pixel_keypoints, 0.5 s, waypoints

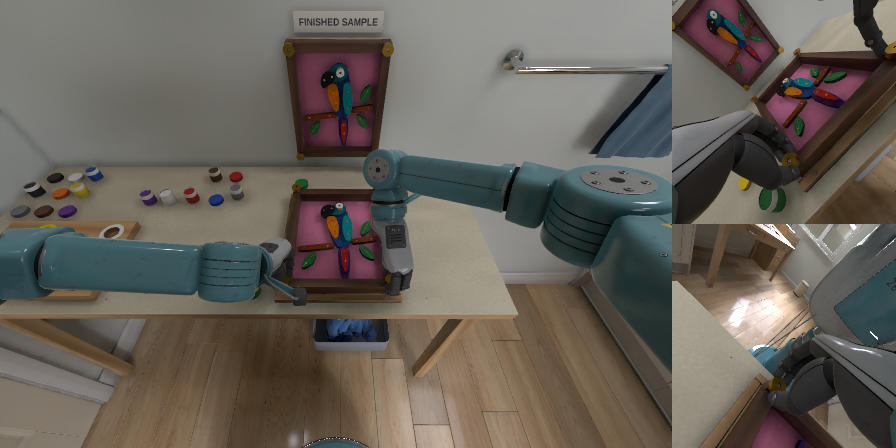R 113 110 559, 0 66 76, 7 75 -65, 17, tips 14 30 124, 24 63 125, 6 62 125. L -107 111 557, 0 66 75, -11 74 -66, 16, tips 15 -32 124, 24 -64 125, 5 -62 125. Base. Head 0 49. Camera 554, 0 -66 -75

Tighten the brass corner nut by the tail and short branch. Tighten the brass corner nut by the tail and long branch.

R566526501559575487551584514t502518494i499492497m500492496 L437527498441584514451578484t501485495i499507498m500507497 B500500500 E500500
